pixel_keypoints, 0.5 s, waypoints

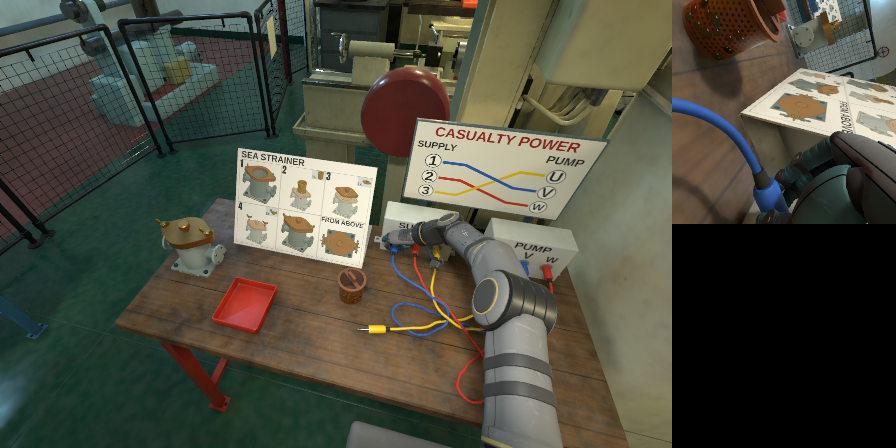R 172 69 928, 0 37 93, -97 -24 9, 12, tips 13 25 104, 18 49 105, 4 50 105. Base. Camera 753, 0 -72 -70

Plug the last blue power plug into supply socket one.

R567504514562527513555524512t506543471i498471481m500481490 B500500500
